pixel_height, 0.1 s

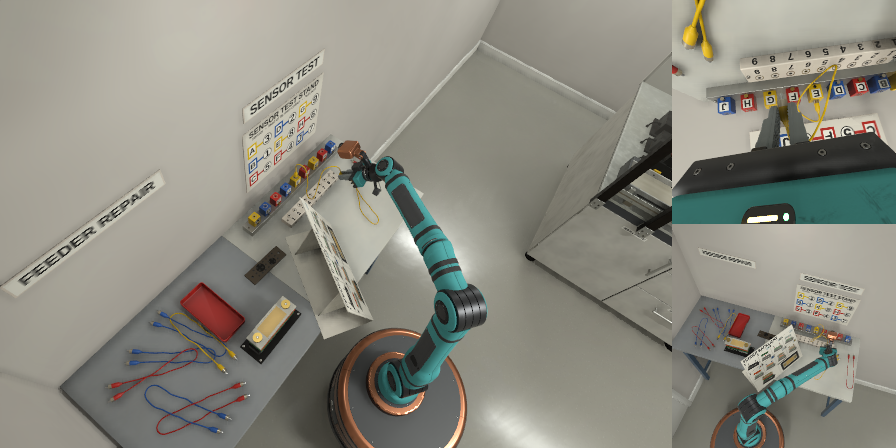R 208 1208 958, -65 67 35, -46 2 -89, 13. Camera 1339, 13 85 51, 99 -15 0

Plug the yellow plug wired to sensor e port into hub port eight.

R331167125514513522487
